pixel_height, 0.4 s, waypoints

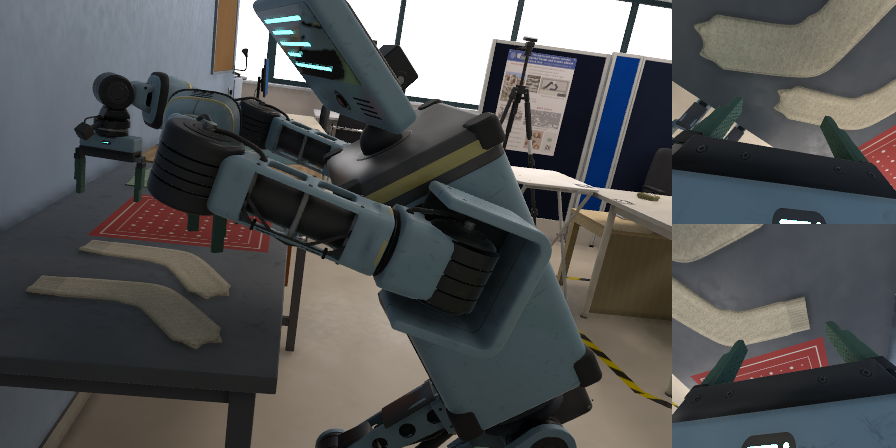R -442 312 1130, -2 100 -1, -100 -2 2, 110. L -199 322 955, 0 100 0, -56 0 83, 110. Base. Camera 618, 4 27 96, 99 -13 0

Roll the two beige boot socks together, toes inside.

R098210256500500499453 L210254251501500499459 B500500500
